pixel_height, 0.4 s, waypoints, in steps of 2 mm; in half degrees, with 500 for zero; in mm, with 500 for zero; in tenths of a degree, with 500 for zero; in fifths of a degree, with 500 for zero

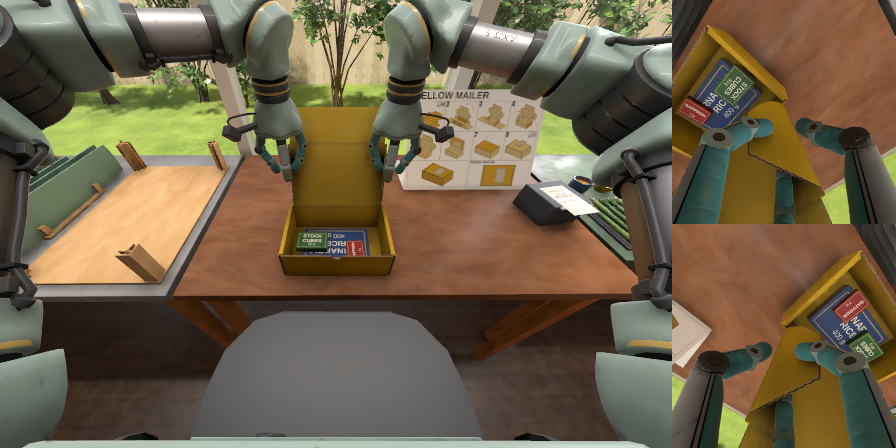R 119 277 431, 2 100 6, -97 4 -26, 30, tips 0 -23 147, 19 11 146, -20 12 146. L -111 277 433, -2 100 6, -96 -3 27, 29, tips 0 23 147, 18 -11 146, -20 -11 147. Base. Head 0 46. Camera 1219, 0 72 69, 100 0 0

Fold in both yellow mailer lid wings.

R382169470506539496498t500500500i499501500m502498499 L291169470506461504502t500500500i502497501m500500500 B500500500
